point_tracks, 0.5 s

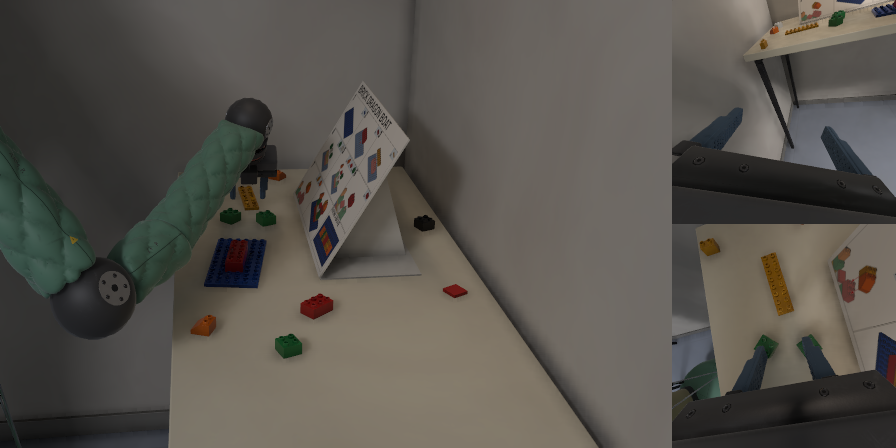R -182 -66 1697, -10 60 79, 99 -2 14, 50. L -645 -26 1766, 83 21 52, 21 75 -62, 110. Base. Camera 1471, 3 -92 -40
0: (247.5, 152.2, 1.602)
1: (229.8, 191.5, 1.692)
2: (263.8, 190.9, 1.701)
10: (-24.2, 198.4, 1.704)
11: (34.1, 233.8, 1.726)
12: (35.3, 188.7, 1.807)
base: (0.000, 0.000, 0.000)

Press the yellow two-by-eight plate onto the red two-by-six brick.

0: (254.1, 138.4, 1.692)
1: (235.3, 176.7, 1.780)
2: (267.4, 175.4, 1.794)
10: (-24.1, 198.5, 1.705)
11: (34.2, 233.9, 1.727)
12: (35.4, 188.9, 1.808)
